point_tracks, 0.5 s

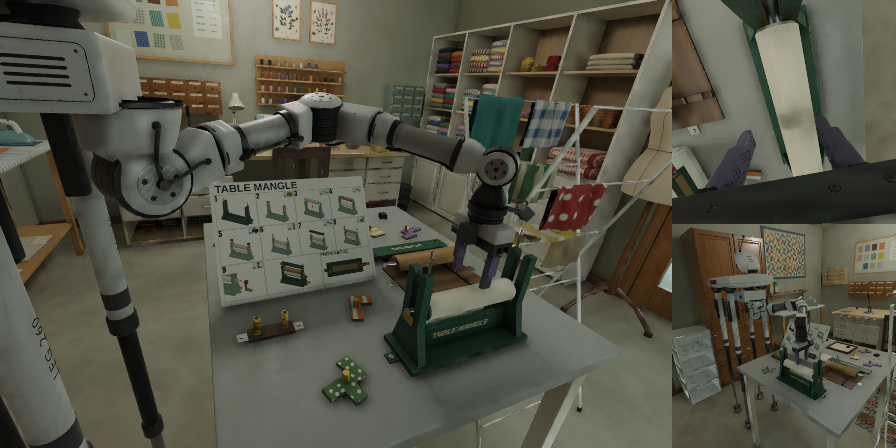R 279 101 662, -5 92 40, 37 39 -84, 68. Base. Camera 500, 6 -92 -39
0: (483.4, 218.2, 0.615)
1: (455.3, 261.3, 0.699)
2: (486.1, 283.0, 0.626)
base: (0.000, 0.000, 0.000)

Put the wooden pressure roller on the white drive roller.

0: (461.6, 202.0, 0.726)
1: (439.5, 241.1, 0.810)
2: (464.2, 257.4, 0.736)
